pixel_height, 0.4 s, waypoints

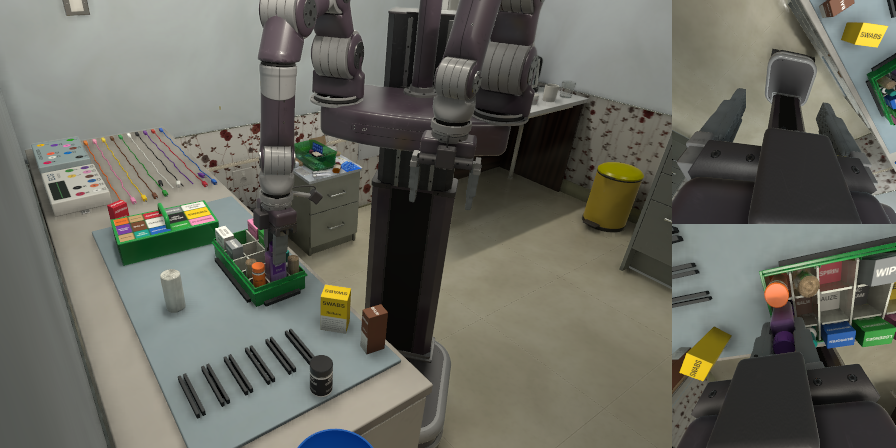R -122 600 890, -5 100 -4, -56 0 83, 27. L 208 419 825, 0 100 0, -96 0 28, 94. Base. Camera 718, 1 50 86, 100 -2 0

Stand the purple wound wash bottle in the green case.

R275267080500500500497 L440197299500500500500 B500500500
